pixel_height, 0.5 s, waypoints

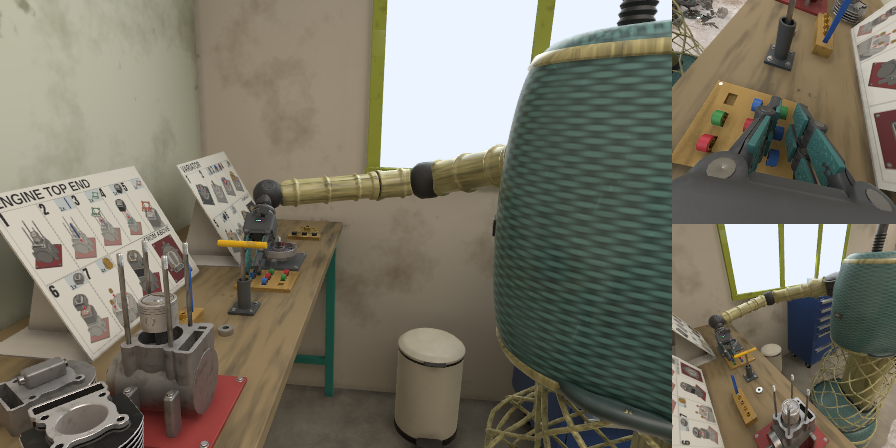R -206 376 1050, -7 65 -76, -99 1 10, 18. Base. Camera 422, 0 24 97, 100 -2 0

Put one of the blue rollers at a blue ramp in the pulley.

R251260056500500500490 B500500499
